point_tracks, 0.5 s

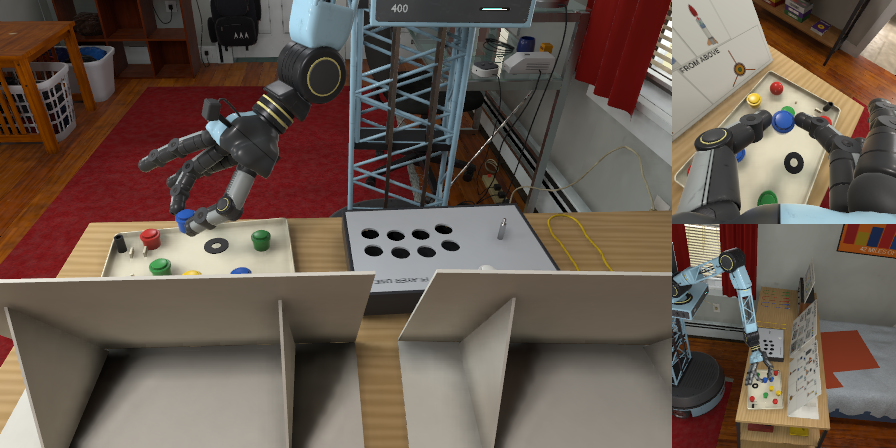R -219 -19 736, -66 75 2, -60 -54 58, 29, tips 0 -28 176, 30 113 166, 0 24 178, -30 112 167. Camera 537, 0 -81 -59
0: (240.9, 149.6, 0.734)
1: (195.5, 219.1, 0.722)
2: (181.2, 201.6, 0.751)
3: (0.000, -0.028, 0.176)
4: (0.030, 0.113, 0.166)
5: (0.000, 0.024, 0.178)
6: (-0.030, 0.112, 0.167)

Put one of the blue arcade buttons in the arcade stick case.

0: (310.9, 138.9, 0.746)
1: (278.5, 211.0, 0.725)
2: (261.1, 201.7, 0.739)
3: (0.000, -0.026, 0.175)
4: (0.030, 0.111, 0.168)
5: (0.000, 0.020, 0.177)
6: (-0.030, 0.111, 0.168)
